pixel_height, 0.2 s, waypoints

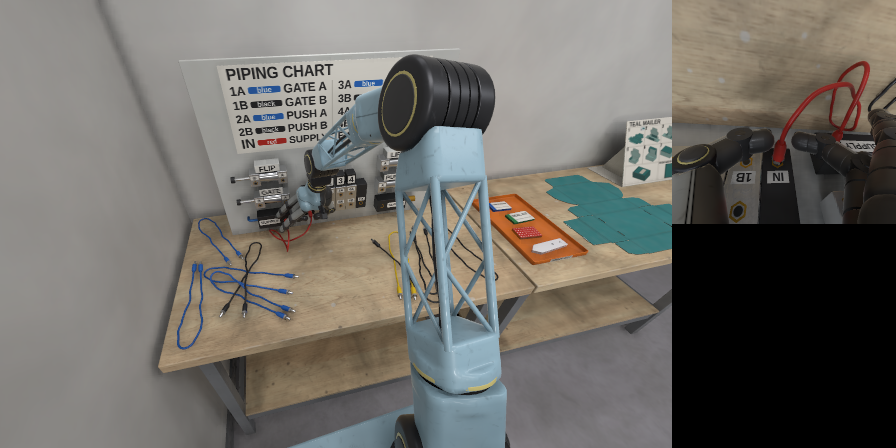R -94 652 807, -19 95 25, -94 -10 -33, 19, tips 0 -23 158, 30 107 170, 0 19 160, -30 108 169. Base. Head -16 40. Camera 750, 0 64 77, 100 0 0

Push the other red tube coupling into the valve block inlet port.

R309218097500500500488t500508499i500517487m500495500r500517487
